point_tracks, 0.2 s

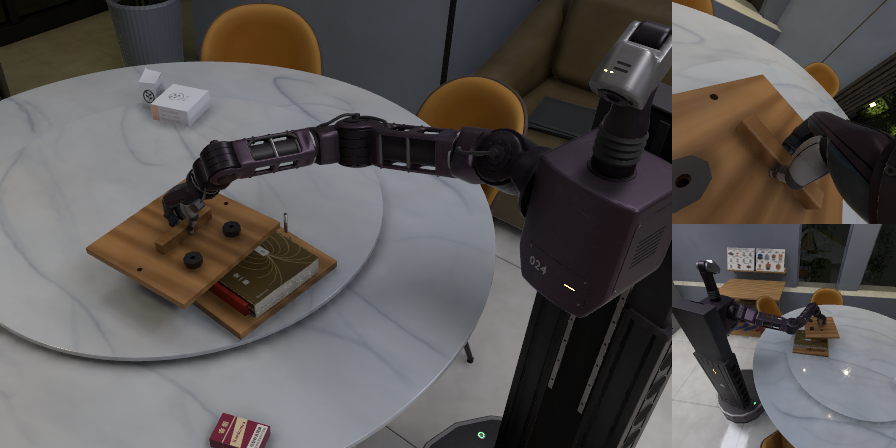R -302 8 1375, -2 77 64, -92 -27 30, 16, tips 12 24 104, 13 53 105, 3 51 105, -11 49 102, -23 49 91. Base. Camera 1020, 2 -77 -63
0: (174.1, 177.4, 1.299)
1: (189.5, 229.4, 1.370)
2: (174.0, 224.4, 1.381)
3: (0.012, 0.024, 0.104)
4: (0.013, 0.053, 0.105)
5: (0.003, 0.051, 0.105)
6: (-0.011, 0.049, 0.102)
7: (-0.023, 0.049, 0.091)
base: (0.000, 0.000, 0.000)

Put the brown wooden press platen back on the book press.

0: (201.1, 172.6, 1.307)
1: (212.2, 223.7, 1.380)
2: (203.5, 220.5, 1.387)
3: (0.014, 0.061, 0.084)
4: (0.016, 0.033, 0.097)
5: (0.004, 0.041, 0.101)
6: (-0.010, 0.043, 0.100)
7: (-0.022, 0.049, 0.091)
